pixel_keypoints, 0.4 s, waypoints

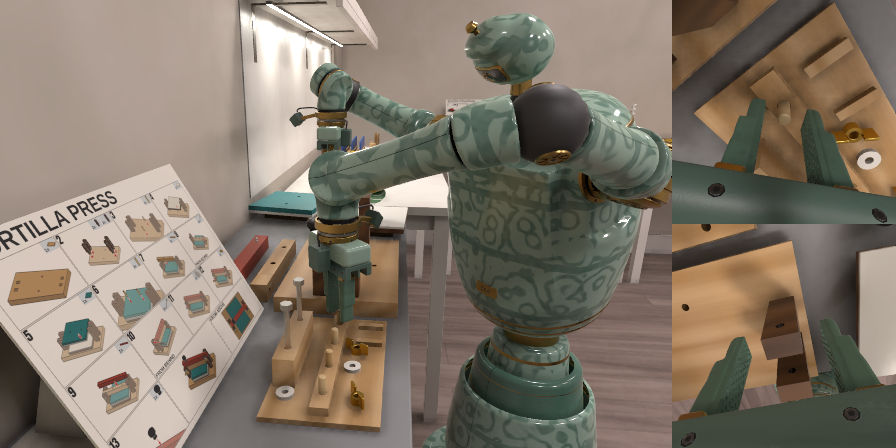R -11 -104 1099, 0 96 28, 14 -28 95, 56. L 5 136 766, 2 96 29, 54 24 -81, 30. Base. Camera 397, -1 -96 -29

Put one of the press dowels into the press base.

R494353500 L501519500506628516499621484 B500500500
